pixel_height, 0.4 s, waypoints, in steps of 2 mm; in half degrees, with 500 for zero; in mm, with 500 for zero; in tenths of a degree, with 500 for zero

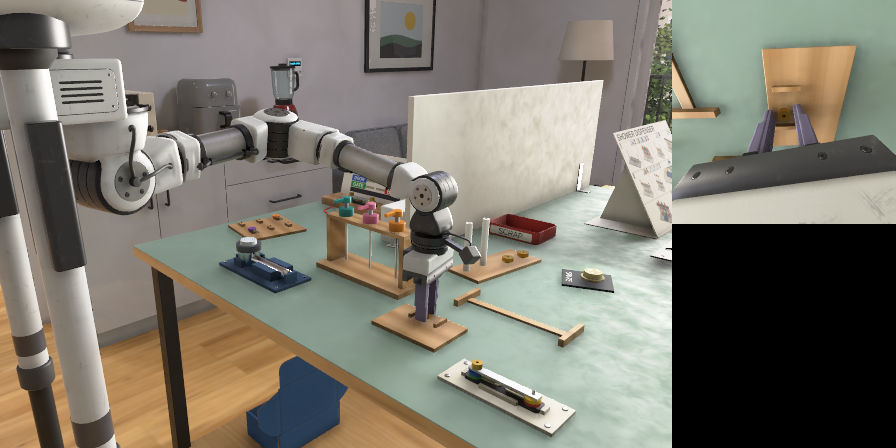R 161 445 885, -1 100 0, -57 -1 -82, 27. Base. Camera 1317, 0 30 95, 100 1 0

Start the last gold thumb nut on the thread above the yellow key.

R425310436500500500473 B500500500
